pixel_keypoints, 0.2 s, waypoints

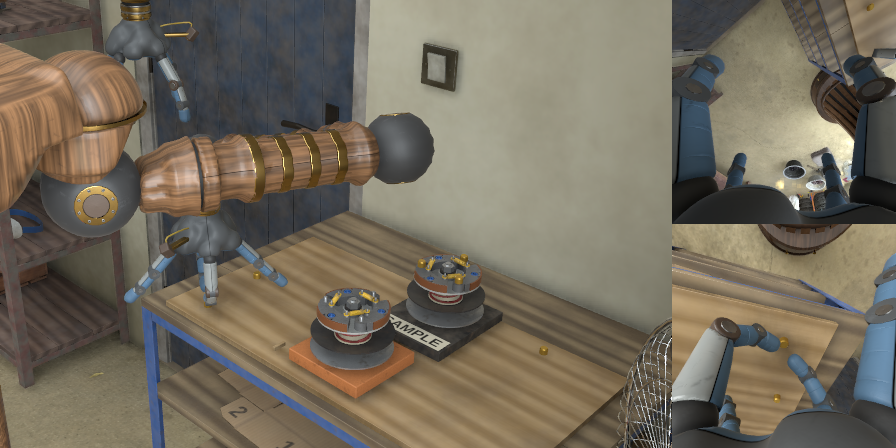R -245 136 1712, -3 90 43, -26 -42 87, 22, tips 0 -21 163, 143 0 160, 0 21 163, -144 0 159. L -401 -247 1863, -3 90 43, 87 24 -44, 195, tips 0 110 179, 110 0 179, 0 -110 179, -110 0 179. Camera 900, 2 -90 -43

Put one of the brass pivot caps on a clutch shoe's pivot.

R369528502373619503371605501t500500501i503500497m500500500r498500498 L303236500
